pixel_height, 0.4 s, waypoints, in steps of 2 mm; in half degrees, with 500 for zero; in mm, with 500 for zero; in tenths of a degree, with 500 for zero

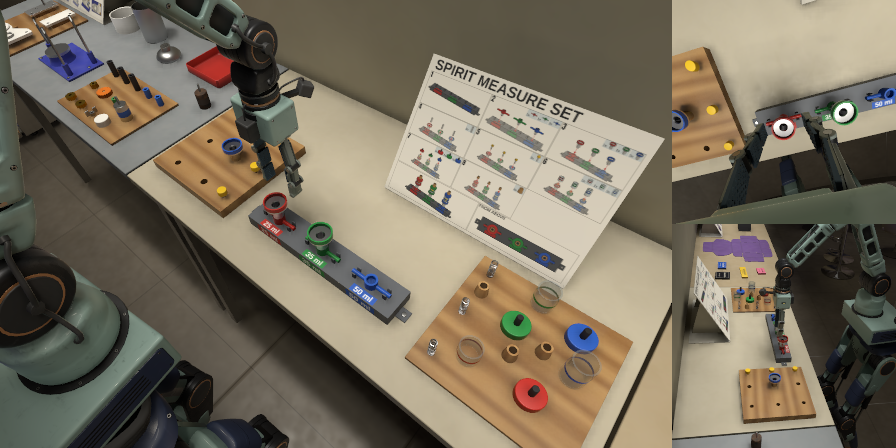R -146 593 587, 1 100 0, 75 -1 -66, 63. Base. Camera 1587, -5 78 62, 100 6 0

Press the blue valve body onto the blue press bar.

R243141492500500500500
